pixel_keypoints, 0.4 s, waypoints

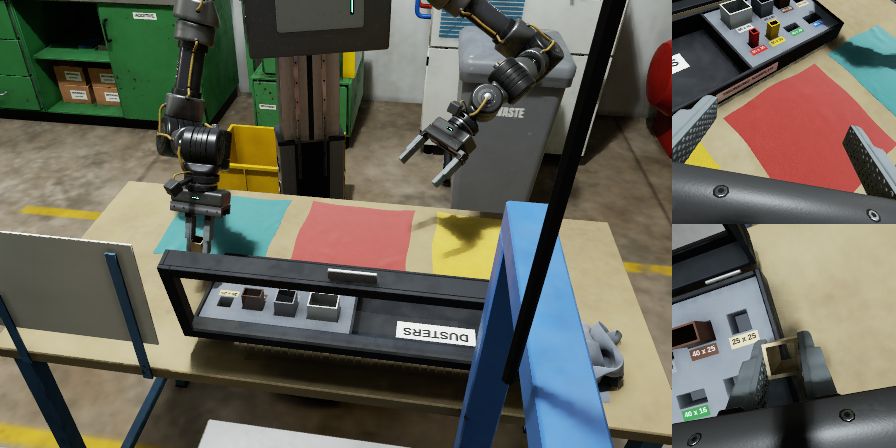R -283 47 1167, -10 97 22, -97 -14 19, 24. L 192 -125 1283, -70 71 0, -52 -51 68, 110. Base. Camera 884, 0 -80 -60

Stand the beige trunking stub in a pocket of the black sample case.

R381472471389561472371558469 L620360500 B500500500
